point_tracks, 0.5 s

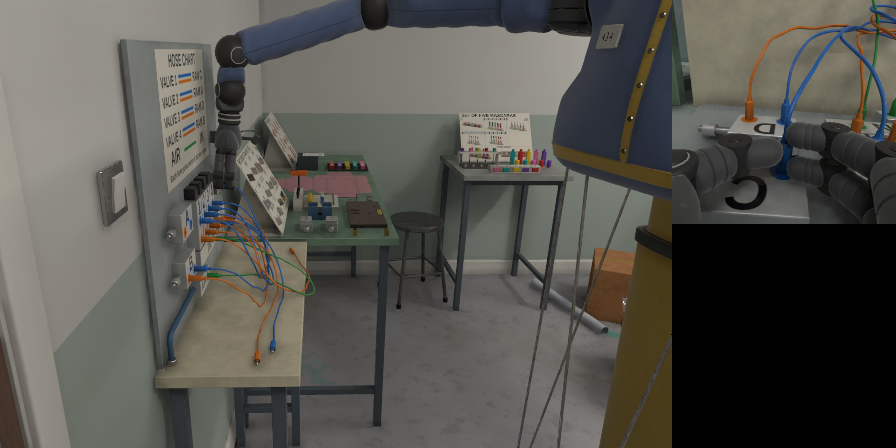R -306 -103 1442, -11 94 32, 5 33 -94, 2, tips 0 -12 159, 15 11 160, -15 13 161. Base. Camera 606, 1 -95 -32
0: (227.3, 143.6, 1.403)
1: (226.2, 185.1, 1.452)
2: (225.1, 187.2, 1.431)
3: (0.000, -0.012, 0.159)
4: (0.015, 0.011, 0.160)
5: (-0.015, 0.013, 0.161)
base: (0.000, 0.000, 0.000)

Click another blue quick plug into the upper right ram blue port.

0: (227.5, 143.3, 1.403)
1: (226.2, 185.0, 1.450)
2: (225.1, 186.8, 1.431)
3: (0.000, 0.005, 0.146)
4: (0.015, -0.003, 0.152)
5: (-0.015, -0.003, 0.152)
base: (0.000, 0.000, 0.001)
